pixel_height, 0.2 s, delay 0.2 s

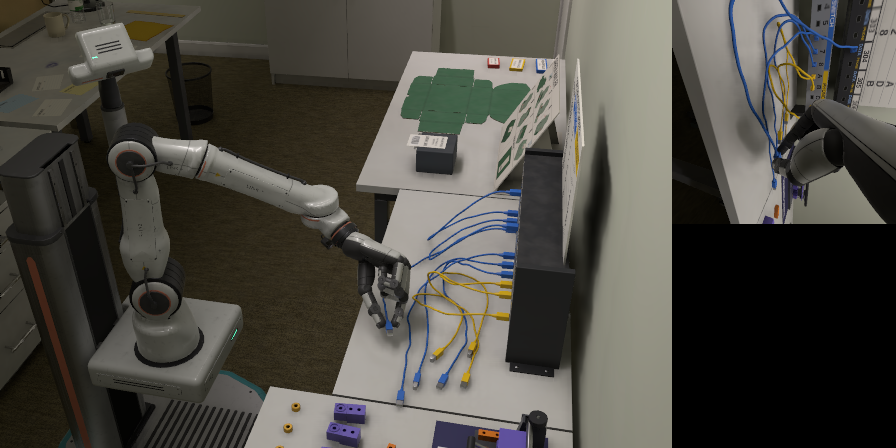R 78 1089 1275, 5 64 -76, 100 0 7, 1, tips 22 50 176, 23 81 179, 9 63 89, -14 60 79, -31 59 72. Base. Camera 1144, -2 55 83, 100 3 0

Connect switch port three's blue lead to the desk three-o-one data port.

R376281089501466500499t502516495i503485494m500501499r500502500l501500499 B500500500
